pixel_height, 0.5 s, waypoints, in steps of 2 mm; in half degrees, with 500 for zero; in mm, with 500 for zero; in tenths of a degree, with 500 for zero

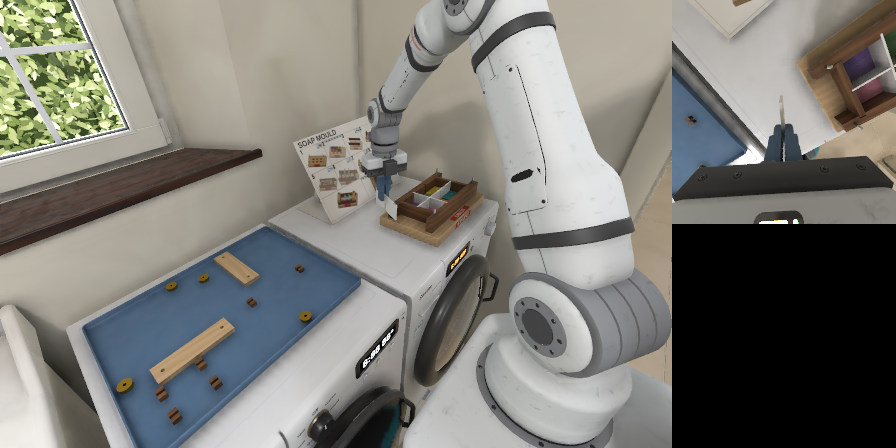R 104 407 760, 0 100 -1, 95 1 31, 3. Base. Camera 1424, -4 54 84, 100 7 0

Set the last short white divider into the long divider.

R425166516501458500497 B500500500
